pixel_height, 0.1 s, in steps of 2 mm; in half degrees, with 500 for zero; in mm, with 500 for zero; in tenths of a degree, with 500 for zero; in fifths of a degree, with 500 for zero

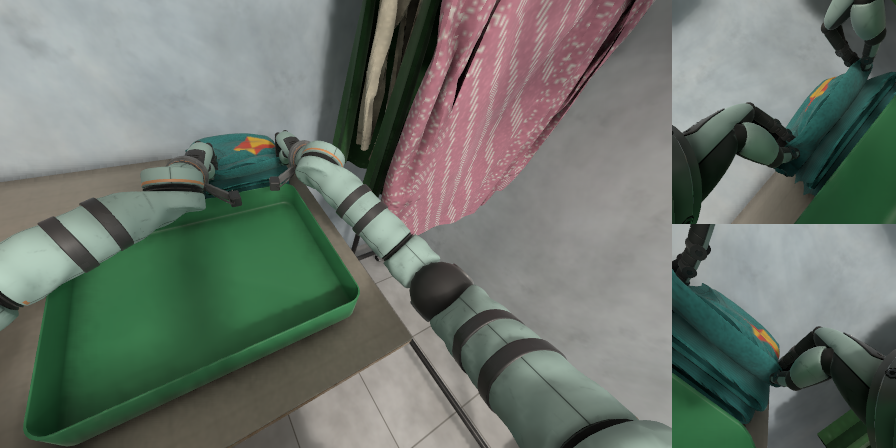R -87 359 562, -27 82 51, -38 -57 72, 0, tips 11 29 105, 14 42 105, 3 43 106. L -221 359 484, -11 82 57, 15 58 -80, 3, tips 13 -29 105, 20 -44 106, 4 -45 106. Base. Head -21 24. Camera 1159, 10 71 70, 99 -13 0

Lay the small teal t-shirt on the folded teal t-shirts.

R279159398499499500499t503520493i502487494m501492496 L211172397499500499497t501482493i497513494m500507496 B500500500
